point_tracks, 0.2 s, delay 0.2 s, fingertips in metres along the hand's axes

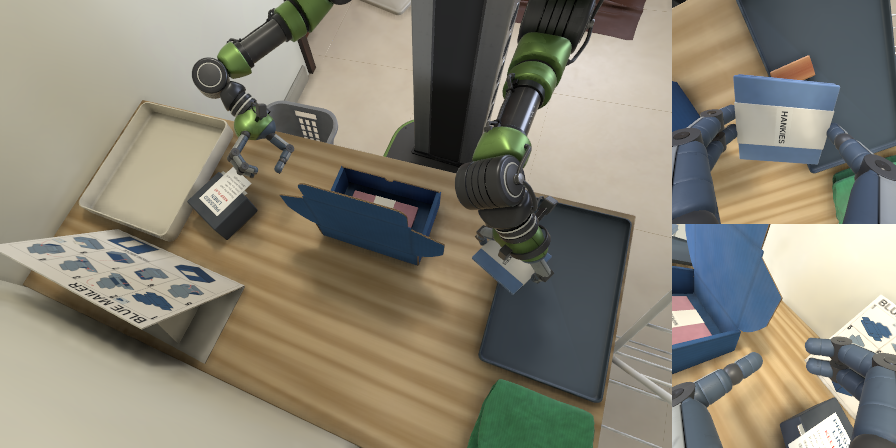R -150 -107 867, 25 96 -12, -86 16 -48, 42, tips 0 -30 129, 12 28 130, -12 29 130. L 329 61 753, 28 33 90, 63 64 -43, 95, tips 0 55 145, 12 -57 147, -12 -57 146. Base. Camera 884, -19 -39 -90
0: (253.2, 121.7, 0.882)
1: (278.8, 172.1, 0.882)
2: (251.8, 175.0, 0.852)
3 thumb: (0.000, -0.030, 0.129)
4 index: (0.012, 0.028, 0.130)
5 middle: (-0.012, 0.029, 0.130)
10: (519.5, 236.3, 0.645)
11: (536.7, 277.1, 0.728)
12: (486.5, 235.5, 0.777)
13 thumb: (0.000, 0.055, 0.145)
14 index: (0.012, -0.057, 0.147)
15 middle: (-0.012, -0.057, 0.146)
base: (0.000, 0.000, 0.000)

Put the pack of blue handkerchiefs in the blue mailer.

0: (253.3, 121.6, 0.882)
1: (278.9, 172.0, 0.882)
2: (251.8, 174.8, 0.852)
4 index: (0.012, 0.029, 0.130)
5 middle: (-0.012, 0.030, 0.130)
10: (469.3, 188.0, 0.692)
11: (479.0, 234.4, 0.780)
12: (457.9, 191.4, 0.820)
13 thumb: (0.000, 0.038, 0.145)
14 index: (0.012, -0.043, 0.148)
15 middle: (-0.012, -0.041, 0.147)
